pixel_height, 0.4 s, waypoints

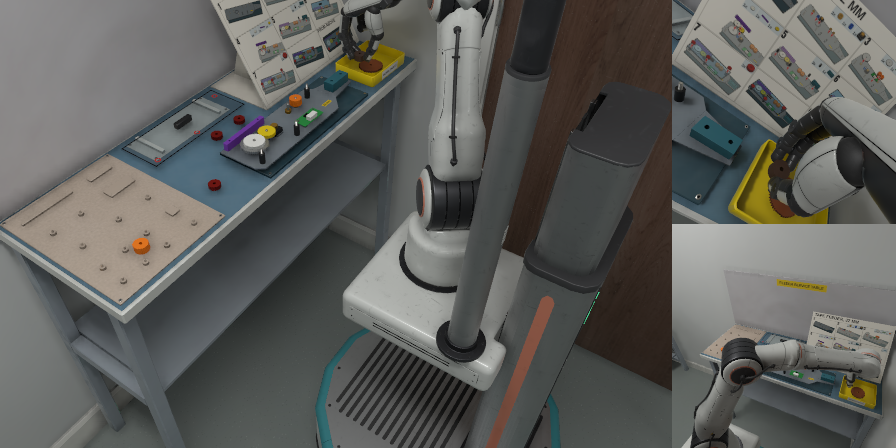R 65 809 1450, 0 100 0, -82 0 57, 18, tips 21 48 175, 34 88 178, 8 87 177, -14 60 80, -31 59 72. Base. Camera 872, 0 70 71, 100 0 0

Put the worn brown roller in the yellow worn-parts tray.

R360057049500500500485t503527490i497485494m500489495r500500500l501500501 B500500500
